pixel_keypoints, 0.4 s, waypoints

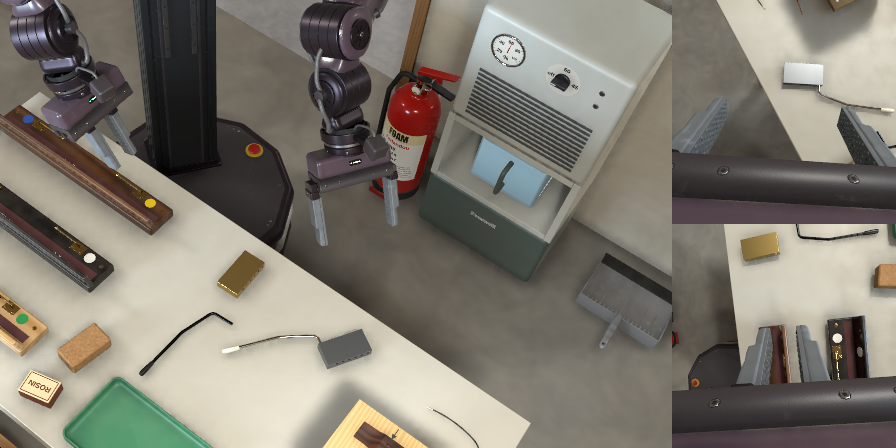R -309 -101 1230, 29 69 67, -61 67 -43, 22. L 31 3 1245, 12 90 41, -92 26 -29, 100. Camera 1208, 11 -57 -82

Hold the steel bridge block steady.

R242320496305394491292426487 L495460493474600475550563478
